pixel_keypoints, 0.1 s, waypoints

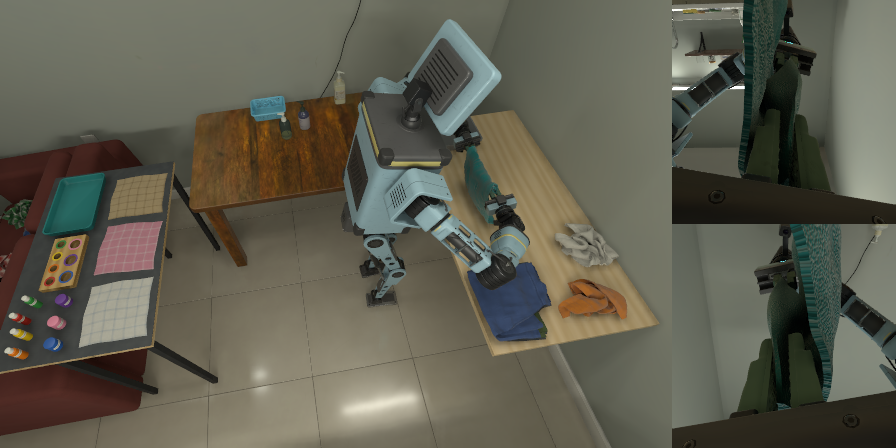R 657 -159 1491, -15 -84 52, -94 28 18, 10. L 627 -307 1595, 15 81 -57, 95 -28 -16, 9. Base. Camera 2207, -4 -55 -83

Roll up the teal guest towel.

R666477498657442500653443497 L628370499640396500636397497 B500500500
